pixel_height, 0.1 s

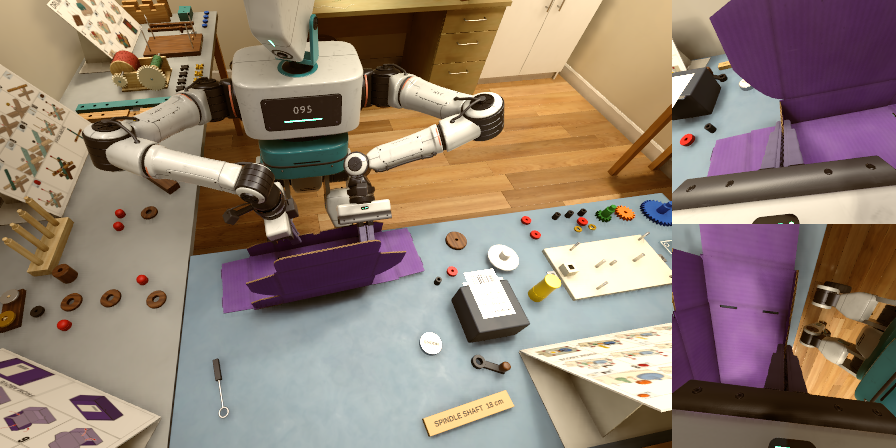R -99 703 468, 19 97 16, -22 -12 97, 2. L 92 726 395, 13 63 -77, -99 1 -16, 2. Base. Camera 771, 1 81 59, 100 -1 0

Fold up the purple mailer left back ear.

R295240060499500502498 L368269035487495498498 B500500500
